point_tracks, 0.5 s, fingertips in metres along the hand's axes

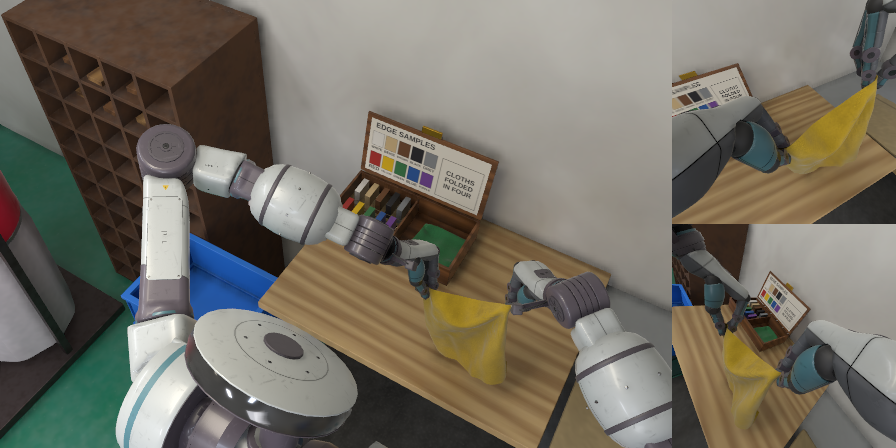R 384 174 1401, -8 60 80, -2 -80 60, 0, tips 21 53 153, 32 65 156, 6 62 154. L 210 152 1516, 24 81 54, -63 55 -54, 0, tips 20 -51 153, 30 -64 155, 6 -59 154. Base. Camera 1524, -1 -64 -77
0: (533.2, 274.2, 1.305)
1: (516.0, 308.6, 1.395)
2: (514.3, 300.4, 1.407)
3 thumb: (0.021, 0.053, 0.153)
4 index: (0.032, 0.065, 0.156)
5 middle: (0.006, 0.062, 0.154)
10: (417.2, 247.9, 1.451)
11: (423.9, 291.4, 1.510)
12: (428.7, 286.2, 1.521)
13 thumb: (0.020, -0.051, 0.153)
14 index: (0.030, -0.064, 0.155)
15 middle: (0.006, -0.059, 0.154)
base: (0.000, 0.000, 0.000)

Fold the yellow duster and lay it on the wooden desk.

0: (545.4, 293.6, 1.306)
1: (526.4, 326.5, 1.395)
2: (527.2, 318.5, 1.407)
3 thumb: (0.026, 0.085, 0.139)
4 index: (0.028, 0.040, 0.144)
5 middle: (0.007, 0.053, 0.149)
10: (433.7, 254.2, 1.413)
11: (432.0, 293.3, 1.490)
12: (437.0, 287.8, 1.500)
13 thumb: (0.025, -0.082, 0.139)
14 index: (0.028, -0.040, 0.144)
15 middle: (0.007, -0.050, 0.149)
